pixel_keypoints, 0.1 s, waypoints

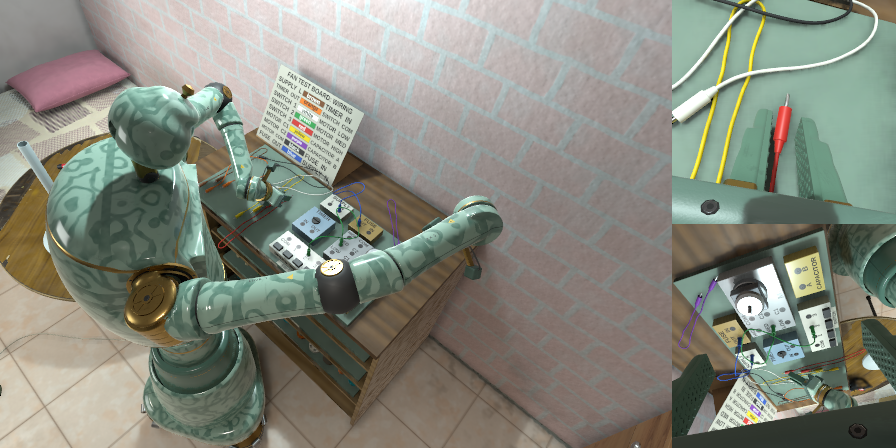R 191 67 961, -33 35 88, -73 49 -47, 110. L -181 -100 1489, 42 6 90, 74 56 -38, 19. Base. Camera 1948, 7 -63 -77

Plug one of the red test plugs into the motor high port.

R612516500600521500564565499 L431452510453463509445454509 B500500500
